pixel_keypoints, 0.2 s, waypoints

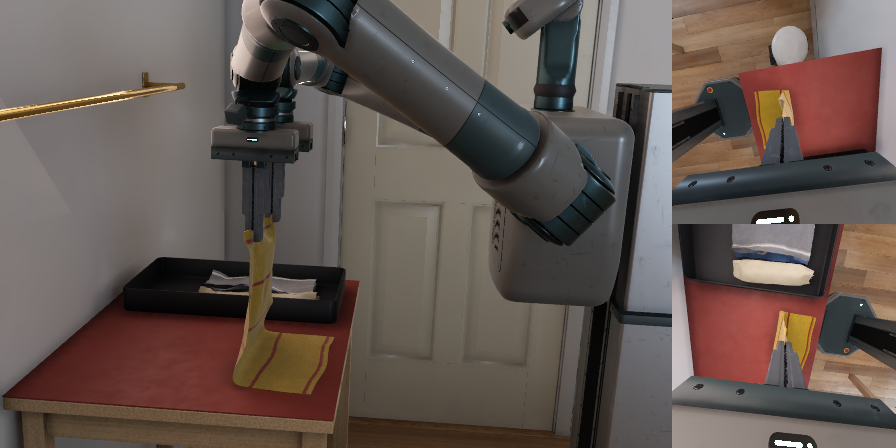R -113 -17 1349, -4 97 23, 99 7 -9, 2. L -130 14 1199, -4 97 23, -99 -6 9, 2. Base. Camera 539, 3 -97 -23

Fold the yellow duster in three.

R455407503448505502457506503 L438425502432535502442537502 B500500500
